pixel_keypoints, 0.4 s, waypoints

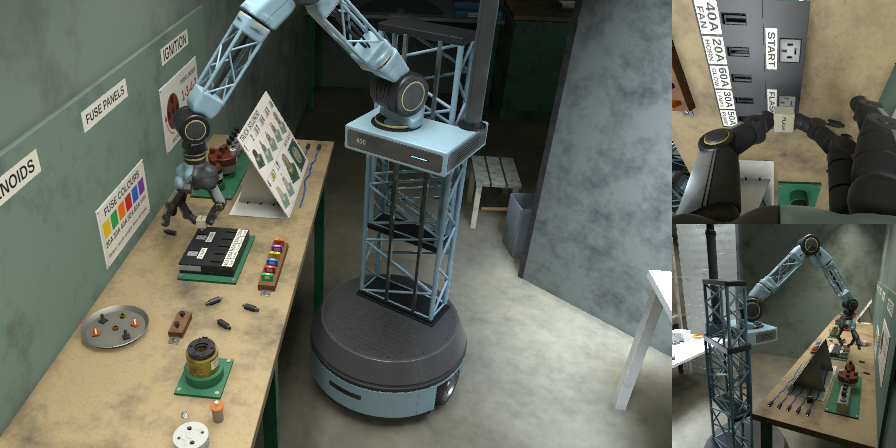R -378 -19 1763, -1 86 51, -99 -7 9, 21, tips 0 -24 175, 30 95 177, 0 21 177, -30 95 177. Camera 1003, 2 -86 -52

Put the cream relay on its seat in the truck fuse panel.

R361438505371494505362494504t500521492i500501499m500467485r500501499
